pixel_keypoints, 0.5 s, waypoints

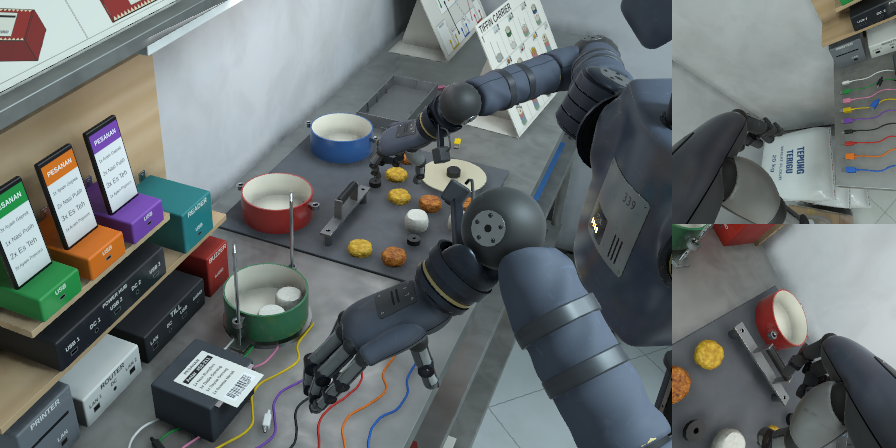R 117 -92 1576, 4 60 80, -98 -13 15, 40, tips 15 9 124, 15 84 125, 6 43 74, -10 40 66, -21 39 60. L 38 160 831, -2 83 56, 100 -3 8, 96, tips 15 12 123, 21 -106 124, 4 -106 125, -13 -107 122, -28 -104 102. Base. Camera 973, 2 -83 -56

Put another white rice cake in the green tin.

R587395557597453558564453550t500500500i500500500m500500499r500500500l500500500 L542597500592730500480738500 B500500500
